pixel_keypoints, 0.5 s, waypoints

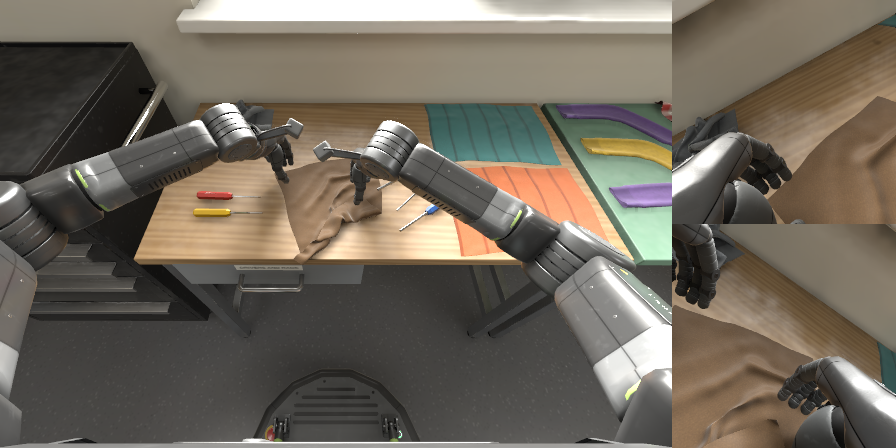R 47 -81 676, -11 59 80, 0 -80 60, 52, tips 15 13 124, 21 80 125, 4 80 125, -13 80 122, -28 83 109. L -116 -127 695, 22 55 81, -1 83 -56, 40, tips 15 -19 124, 21 -74 125, 4 -74 125, -12 -75 122, -27 -77 109. Base. Head 0 52. Camera 1337, 0 -56 -83

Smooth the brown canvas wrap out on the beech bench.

R528396530520475524518437528t500500500i500500500m500501500r500500500l500500500 L429355500t500500500i500500500m500500500r500500500l500500500 E499500
